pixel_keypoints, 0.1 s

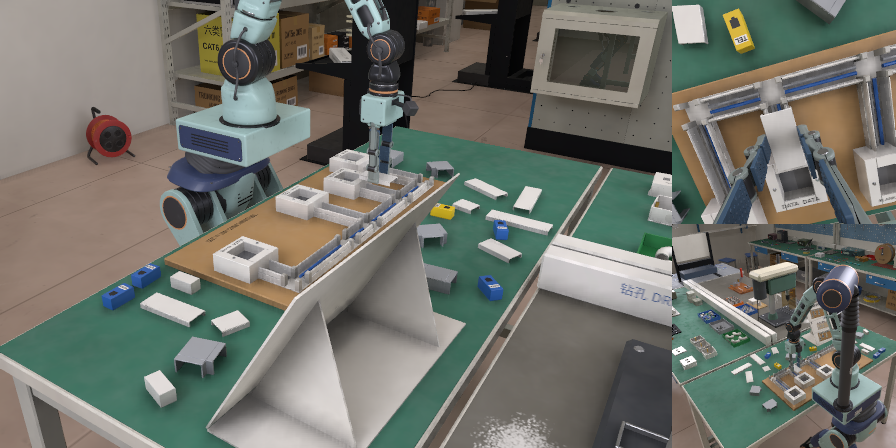R 100 -124 1435, -2 90 44, -52 37 -77, 39. Base. Camera 613, 2 -89 -45

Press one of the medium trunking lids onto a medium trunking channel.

R544345499546415497537424503 B500500500
